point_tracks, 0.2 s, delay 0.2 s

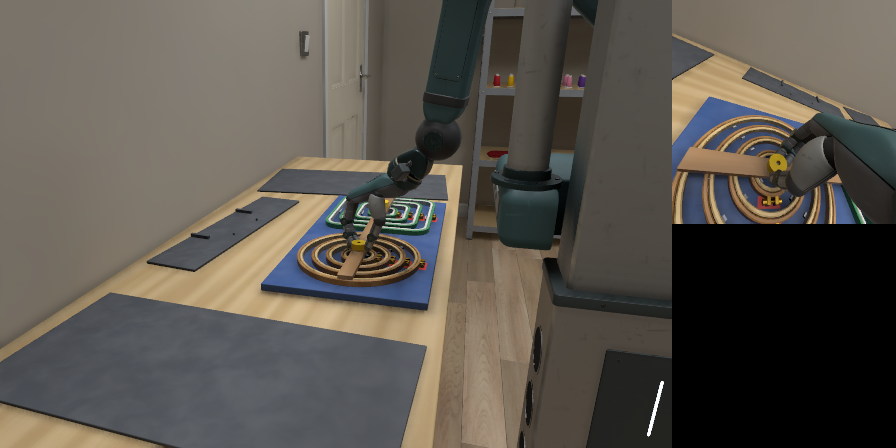R 44 33 938, -15 97 17, -76 -22 62, 17, tips 12 30 124, 20 64 126, 4 61 123. Base. Camera 400, 0 -94 -34
0: (369.2, 176.6, 0.918)
1: (366.8, 243.2, 0.927)
2: (351.1, 238.3, 0.950)
3: (0.012, 0.030, 0.124)
4: (0.020, 0.064, 0.126)
5: (0.004, 0.061, 0.123)
base: (0.000, 0.000, 0.000)

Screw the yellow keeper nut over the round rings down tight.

0: (369.2, 176.6, 0.919)
1: (363.5, 242.3, 0.932)
2: (354.1, 239.3, 0.945)
3: (0.029, 0.065, 0.108)
4: (0.020, 0.041, 0.116)
5: (0.004, 0.055, 0.121)
base: (0.000, 0.000, -0.001)
